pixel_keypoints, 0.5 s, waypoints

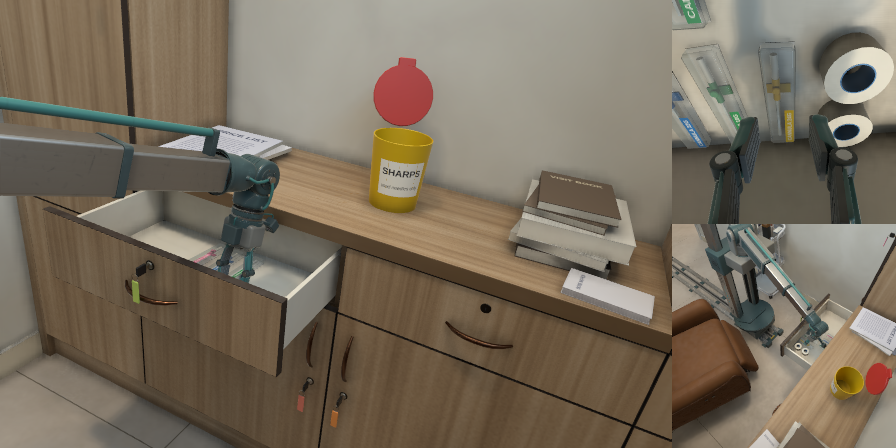R -212 120 1073, -24 95 19, 86 30 -41, 40. Base. Camera 653, 11 -89 -43

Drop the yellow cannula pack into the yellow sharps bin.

R408526521386600520407615520 B500500500
